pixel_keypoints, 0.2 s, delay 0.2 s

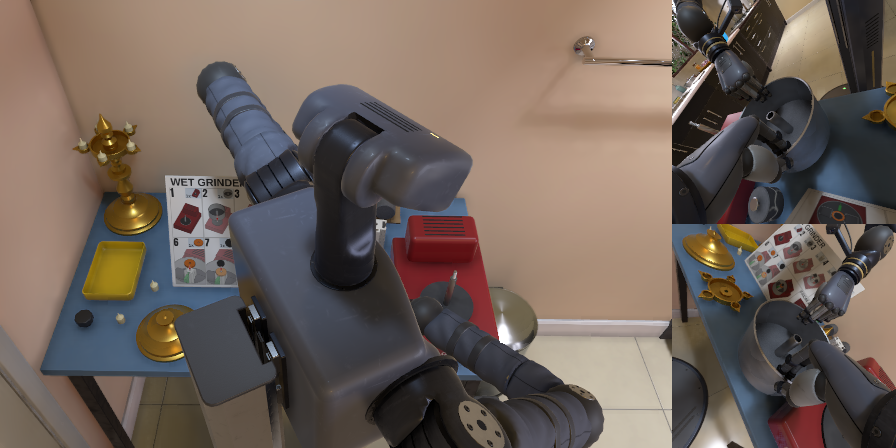R 91 241 1305, -3 66 75, -55 -63 54, 0, tips 16 41 124, 25 54 126, 7 54 125, -10 40 58, -21 40 53. L -19 115 1410, -2 67 74, -55 -63 55, 0, tips 15 -42 124, 24 -54 126, 7 -54 125, -9 -41 58, -21 -40 53. Base. Camera 1254, 3 -67 -75

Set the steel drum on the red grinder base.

R554581451552638453545625456t506540475i492476487m497479487r499501499l500501499 L498486455495534459499543458t506461475i494525487m498521487r499499499l500500500 B500500500
